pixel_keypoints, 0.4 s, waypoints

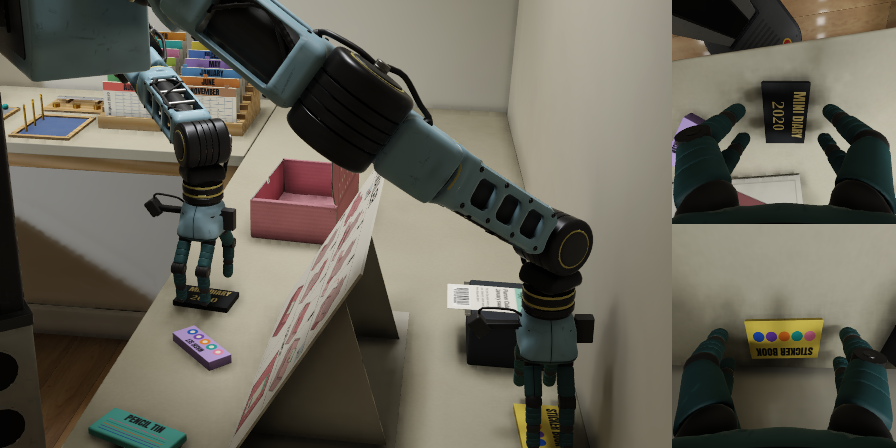R 249 220 1093, 4 92 39, 7 -39 92, 112, tips 18 -66 131, 19 66 131, -19 66 131, -19 -66 131. L -200 87 1385, -3 92 39, 24 -37 90, 80, tips 19 48 131, 19 -48 131, -19 -48 131, -19 48 131. Base. Camera 655, 3 -92 -39

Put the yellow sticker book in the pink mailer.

R704663510708841509693748509t500501500i500500500m500500500r500500500 L368493508381581508358622508t500500500i500500500m500500500r500500500 B500500500
